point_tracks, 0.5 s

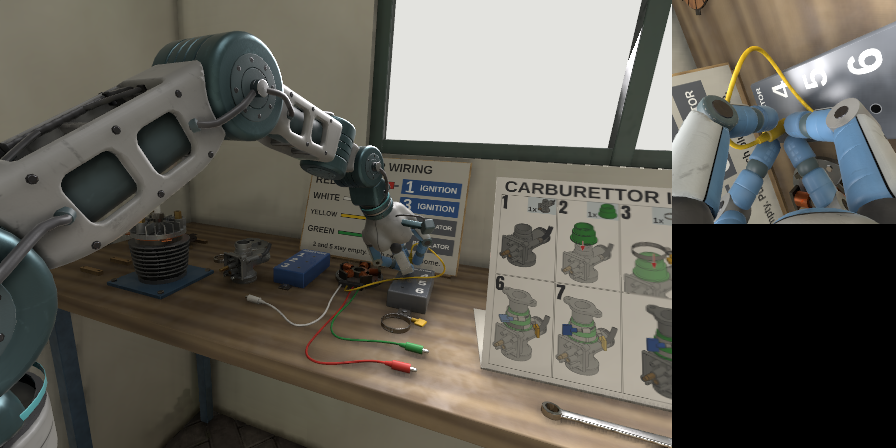R 152 83 726, 45 69 57, -89 39 23, 15, tips 0 -20 157, 14 0 154, 0 13 154, -18 0 156. Base. Camera 316, 4 -97 -25
0: (385.7, 223.0, 0.657)
1: (413.4, 258.4, 0.722)
2: (398.3, 264.3, 0.730)
3: (0.000, -0.020, 0.157)
4: (0.014, 0.000, 0.154)
5: (0.000, 0.013, 0.154)
6: (-0.018, 0.000, 0.156)
base: (0.000, 0.000, 0.000)

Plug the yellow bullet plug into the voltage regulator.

0: (385.8, 225.5, 0.658)
1: (412.6, 260.9, 0.723)
2: (399.3, 266.1, 0.730)
3: (0.000, -0.017, 0.155)
4: (0.013, 0.000, 0.154)
5: (0.000, 0.012, 0.154)
6: (-0.013, 0.001, 0.153)
